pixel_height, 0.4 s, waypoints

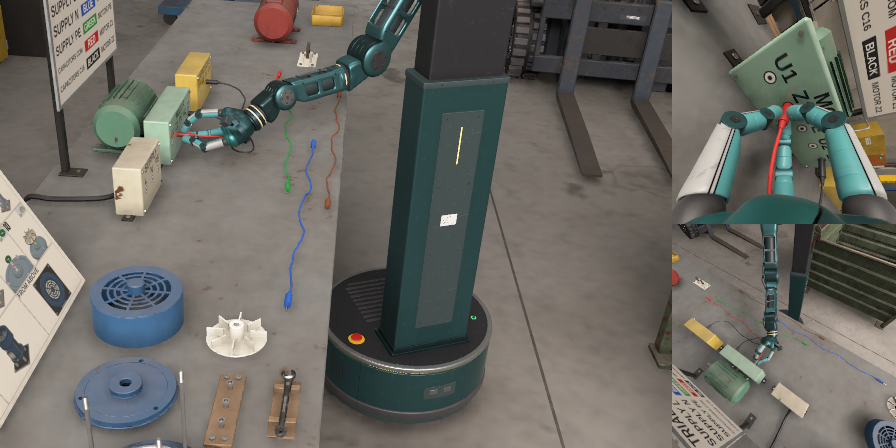R -314 765 1758, -97 25 3, -10 -49 87, 6, tips 0 -11 152, 11 6 151, -9 5 151. Base. Camera 815, 3 49 87, 100 -5 0

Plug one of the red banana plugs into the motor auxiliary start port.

R189133051500500500512t500524485i472484480m527484478 B501500500
